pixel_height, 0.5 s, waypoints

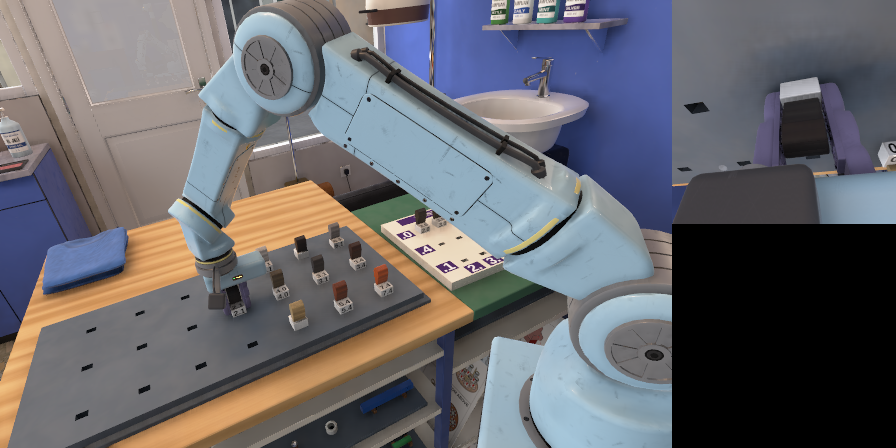R -243 456 555, 0 100 0, 90 1 44, 25. Base. Camera 495, -5 48 88, 99 10 0

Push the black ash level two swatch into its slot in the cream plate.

R227298055500500500475 B500500500
